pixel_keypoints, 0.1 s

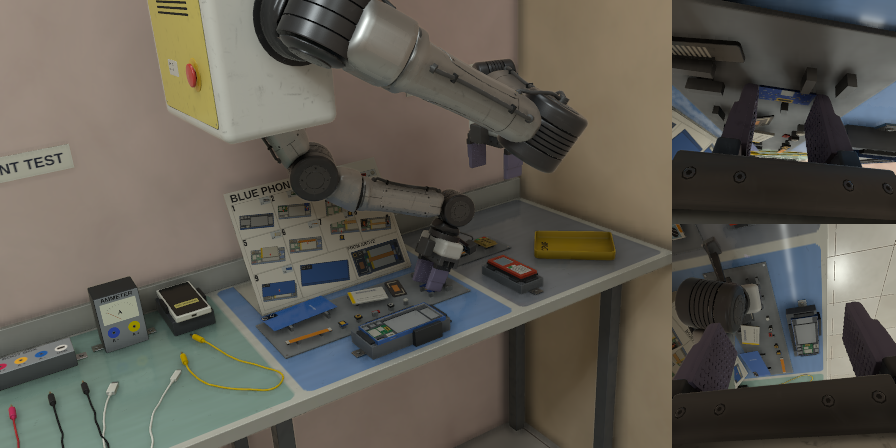R 319 -117 1392, 10 93 36, 48 28 -83, 94. L 204 127 1542, -31 94 16, 44 29 -85, 43. Camera 721, -10 -93 -36

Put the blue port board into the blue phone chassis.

R656324500 L608506499597588501582575497
